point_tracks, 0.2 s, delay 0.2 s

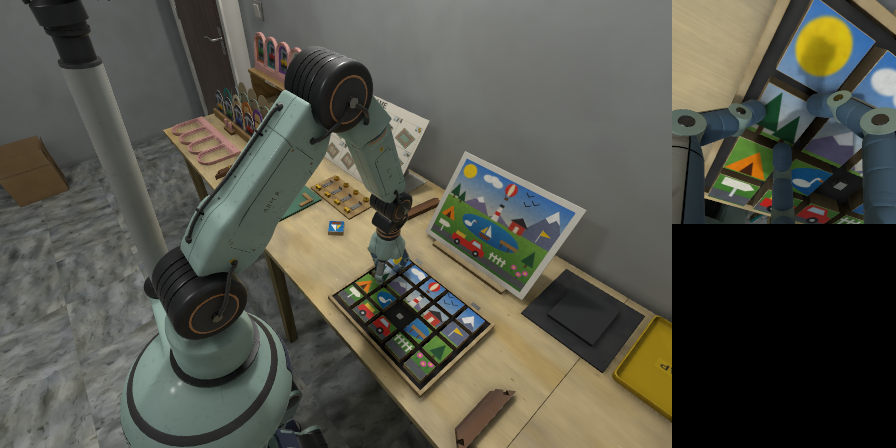R 137 130 975, 4 72 69, 61 53 -59, 43, tips 0 -26 144, 28 13 146, -28 14 146. Base. Camera 805, -4 -73 -69
0: (386.5, 239.9, 0.892)
1: (376.3, 262.7, 0.994)
2: (391.9, 276.4, 0.956)
3: (0.000, -0.026, 0.144)
4: (0.028, 0.013, 0.146)
5: (-0.028, 0.014, 0.146)
base: (0.000, 0.000, 0.000)

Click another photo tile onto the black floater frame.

0: (386.7, 239.1, 0.891)
1: (378.2, 263.7, 0.988)
2: (390.1, 274.2, 0.959)
3: (0.000, -0.021, 0.143)
4: (0.016, 0.009, 0.142)
5: (-0.015, 0.009, 0.143)
